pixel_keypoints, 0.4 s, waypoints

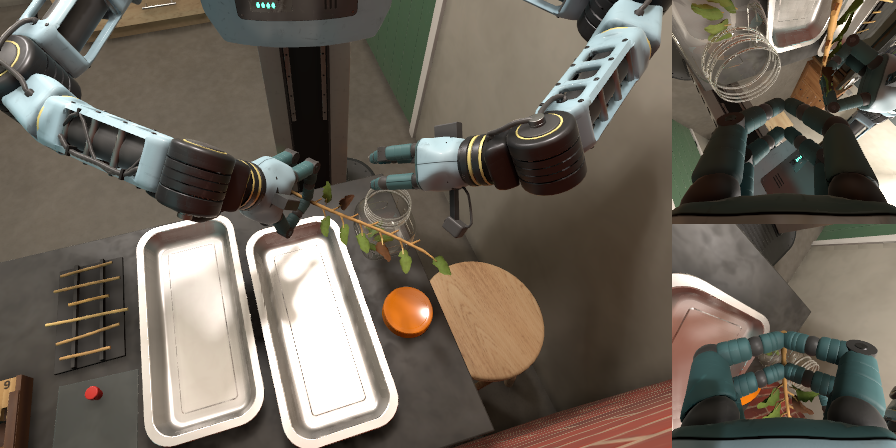R -52 -43 632, 42 2 91, 39 -91 -16, 0, tips 19 -6 108, 19 6 108, -19 6 108, -19 -6 108. L 65 -75 594, -71 0 70, -70 7 -71, 0, tips 19 7 130, 19 -6 130, -19 -6 130, -19 7 131. Base. Camera 635, 0 -52 -86

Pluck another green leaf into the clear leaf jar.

R418445500t500513489i500481478m500481480r500519479 L613412491530413484540414491t500501500i500500499m500500499r500499499 B500500500
